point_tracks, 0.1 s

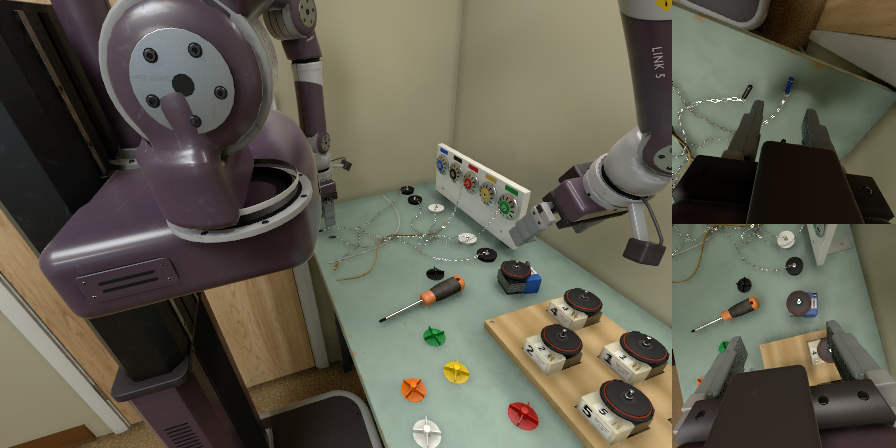R 335 8 522, -2 42 91, 98 -19 11, 94. L -28 -19 951, 11 84 53, -42 -45 79, 46. Base. Camera 528, -11 -84 -53
0: (606.0, 188.6, 0.413)
1: (514.9, 235.0, 0.516)
2: (580.8, 220.8, 0.528)
10: (319.5, 178.1, 0.887)
11: (320.8, 211.4, 0.977)
12: (330.0, 221.4, 0.924)
base: (0.000, 0.000, 0.000)

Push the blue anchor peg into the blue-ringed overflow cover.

0: (605.9, 188.6, 0.413)
1: (514.9, 235.0, 0.516)
2: (580.7, 220.8, 0.528)
10: (317.8, 184.3, 0.890)
11: (321.2, 218.2, 0.973)
12: (326.6, 225.6, 0.936)
